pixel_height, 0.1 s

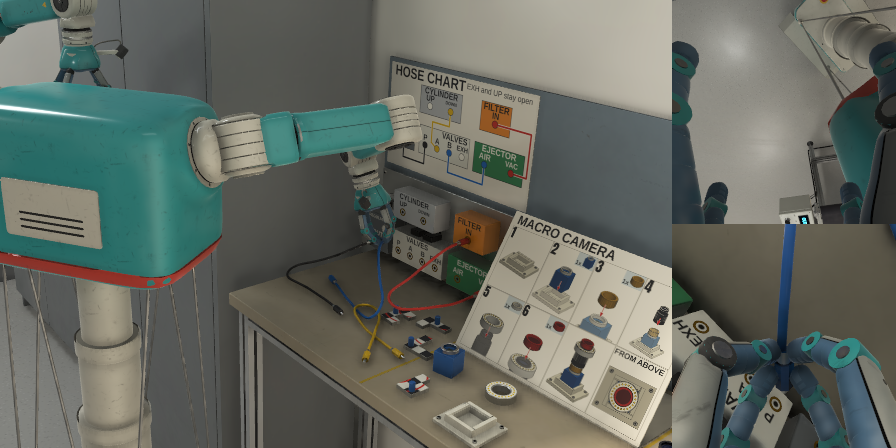R 127 713 1713, 30 94 -17, -53 31 78, 13, tips 0 -12 122, 12 0 122, 0 15 123, -15 0 123. L -520 408 1671, 1 100 0, 95 0 -32, 126, tips 0 73 123, 73 0 123, 0 -73 123, -73 0 123. Camera 835, 1 37 93, 100 -3 0

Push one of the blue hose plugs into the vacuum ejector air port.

R397246113499524495487t500505497i490500495m500487494r513500494 L083104428
